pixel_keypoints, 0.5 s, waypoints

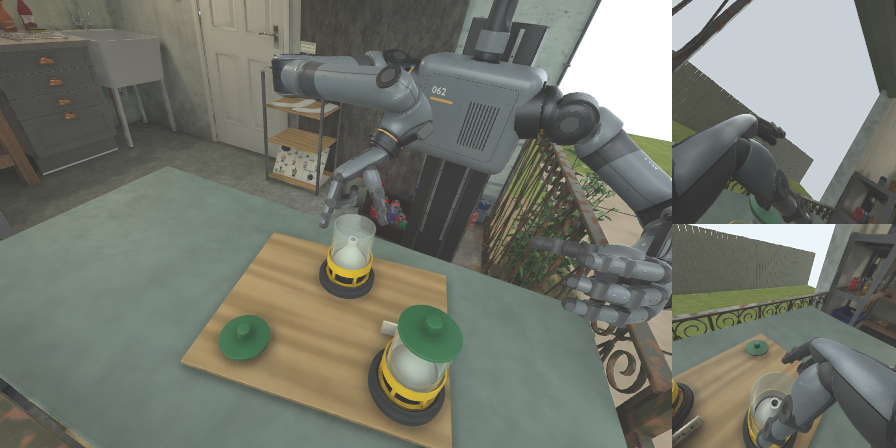R 32 -9 564, -1 98 19, -99 2 -13, 66, tips 17 -10 123, 29 102 125, 6 44 70, -13 40 64. L 261 37 351, -95 -25 21, 26 -19 95, 96, tips 17 13 122, 29 -106 124, 6 -107 125, -18 -107 121. Camera 1286, 9 -80 -60

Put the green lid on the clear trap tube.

R466390397485497400449498404t499518501i498483500m500500505r500500503 L843590500
